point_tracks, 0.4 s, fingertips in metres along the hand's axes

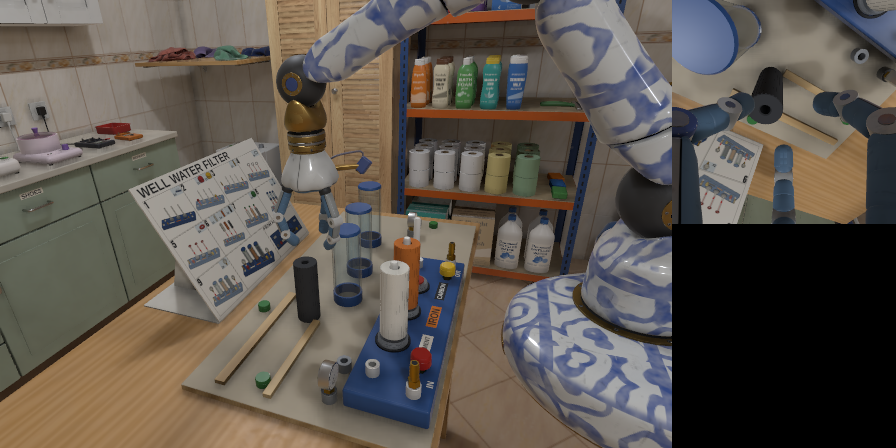R -36 19 726, 6 91 40, -36 40 -84, 55, tips 0 -36 146, 31 17 146, -31 17 147. Base. Camera 1308, -4 -91 -41
0: (308.2, 166.5, 0.677)
1: (322.6, 225.3, 0.757)
2: (305.1, 243.7, 0.694)
3 thumb: (0.000, -0.036, 0.146)
4 index: (0.031, 0.017, 0.146)
5 middle: (-0.031, 0.017, 0.147)
base: (0.000, 0.000, 0.000)

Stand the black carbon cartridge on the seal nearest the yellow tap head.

0: (296.1, 185.2, 0.712)
1: (307.2, 239.2, 0.794)
2: (296.1, 258.5, 0.727)
5 middle: (-0.031, 0.018, 0.147)
